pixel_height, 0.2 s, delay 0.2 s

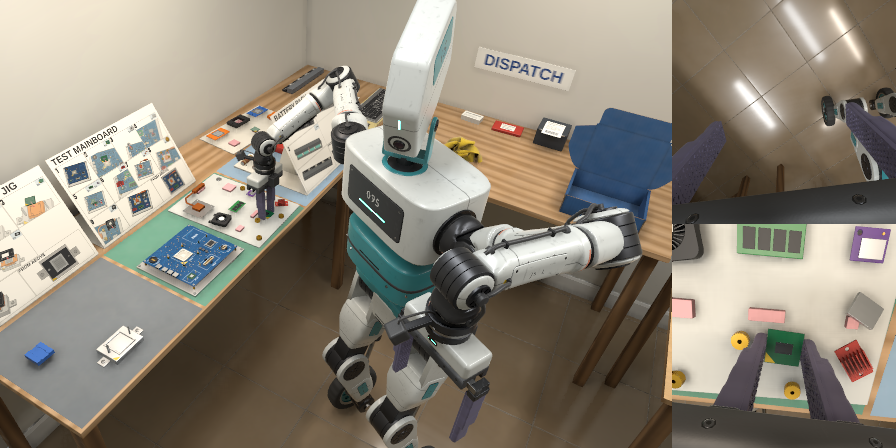R -170 1126 1398, 0 100 -1, 51 1 86, 37. L 181 731 471, 0 100 0, -54 0 84, 128. Base. Camera 1146, 3 64 77, 100 -5 0

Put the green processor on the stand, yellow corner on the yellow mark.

R258203067500500500496 L427395415 B500500500
